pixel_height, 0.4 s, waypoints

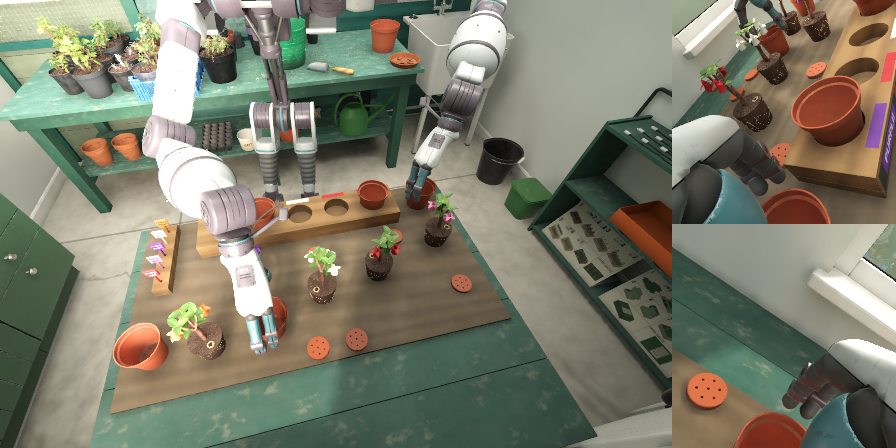R -158 635 278, 0 100 0, 22 0 -98, 106, tips 21 -5 153, 30 121 155, 6 122 155. L 251 633 698, 1 100 1, 54 -1 84, 106, tips 21 5 153, 30 -122 155, 6 -121 154. Base. Camera 733, -1 76 64, 100 1 0

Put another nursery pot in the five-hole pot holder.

R267316086500500500491t500506500i500494500m500494500 L418184088500500500484t500491500i500511499m500510500 B500500500
